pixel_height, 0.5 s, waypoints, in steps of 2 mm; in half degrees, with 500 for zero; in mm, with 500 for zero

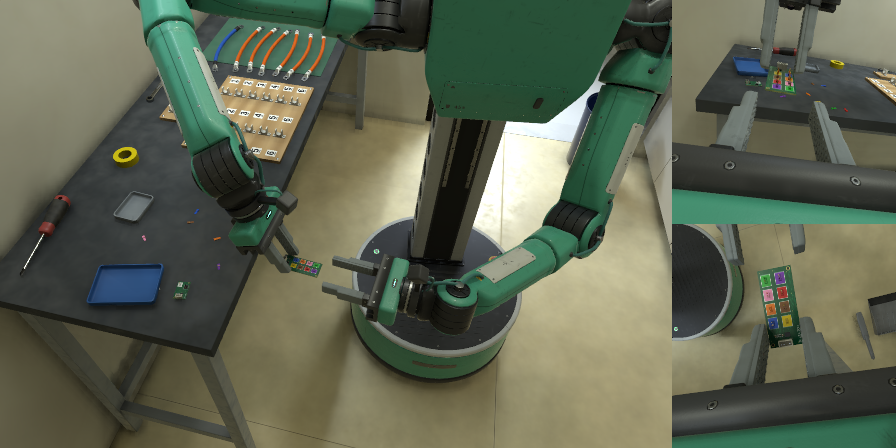R -83 699 523, 40 91 -12, -31 1 -95, 29. L -1 719 501, -95 0 31, 31 -1 95, 48. Camera 1679, 0 76 65, 100 0 0

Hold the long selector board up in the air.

R286257490500500500495 L305266483499499501494
